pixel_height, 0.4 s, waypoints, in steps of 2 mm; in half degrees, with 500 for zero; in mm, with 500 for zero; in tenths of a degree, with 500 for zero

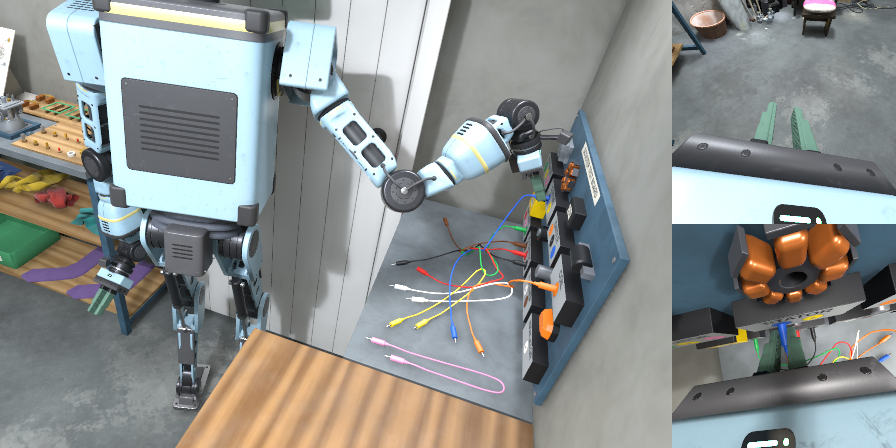R 554 535 959, 51 84 -18, -32 -1 -95, 10. L -606 1094 993, -33 55 -77, -84 19 50, 22. Base. Camera 1598, 6 58 82, 99 -11 0

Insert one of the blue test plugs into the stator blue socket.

R540193532500500500512 L095309252
